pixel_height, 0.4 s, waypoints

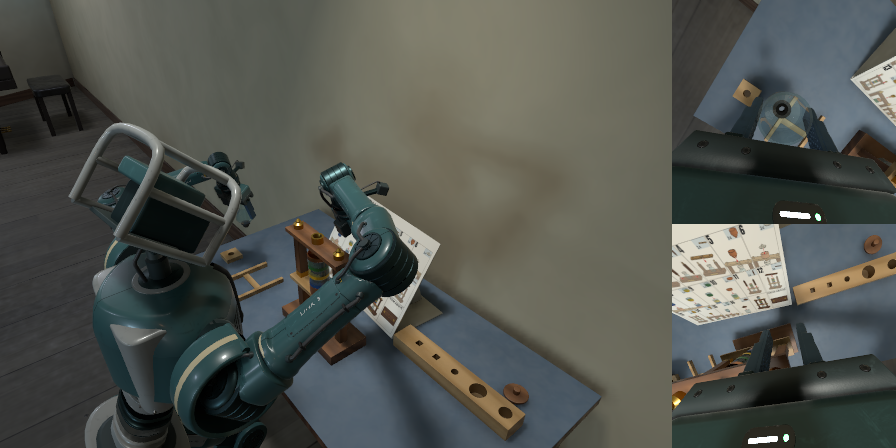R 58 596 887, 31 93 19, 53 -1 -85, 34. L -320 713 1276, 17 94 30, 86 0 -51, 57. Base. Camera 924, -1 51 86, 100 3 0

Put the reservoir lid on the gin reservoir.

R416286251501506498500 L264188322500513500490 B500500500
